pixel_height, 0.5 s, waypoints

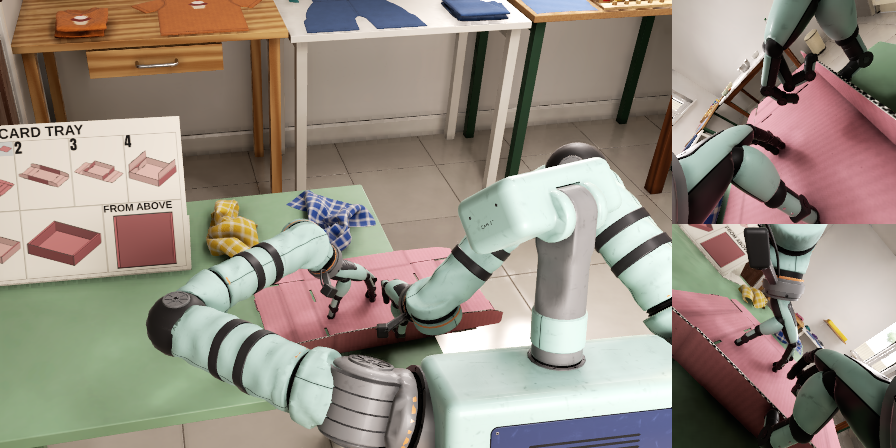R 123 928 1050, -7 96 26, -25 -27 93, 30, tips 14 10 91, 13 68 91, 5 37 63. L 56 959 1116, 1 100 2, -82 2 -57, 78, tips 12 6 105, 17 -84 105, 3 -85 104. Base. Camera 972, 2 57 82, 100 -3 0

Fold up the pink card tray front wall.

R386313041500499499498t500501499i500500500m500500500 L350309002498501501501t500501499i500500500m502499502 B500500500
